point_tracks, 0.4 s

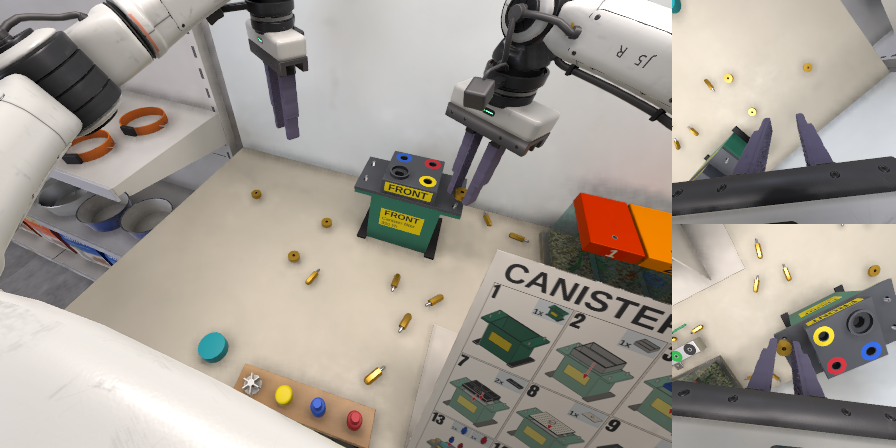R 219 -56 496, 0 66 75, -54 -63 56, 22. L -96 -192 563, 0 66 75, -53 -64 56, 39. Base. Head 23 49. Camera 510, 0 -66 -75
0: (489.8, 127.2, 0.405)
1: (471.7, 197.6, 0.484)
2: (452.5, 183.7, 0.507)
10: (276.7, 58.3, 0.473)
11: (279.6, 118.6, 0.579)
12: (292.6, 132.1, 0.546)
base: (0.000, 0.000, 0.000)
head: (0.400, 0.849)

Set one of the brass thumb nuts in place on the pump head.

0: (483.5, 137.7, 0.417)
1: (461.8, 201.0, 0.501)
2: (452.9, 194.5, 0.512)
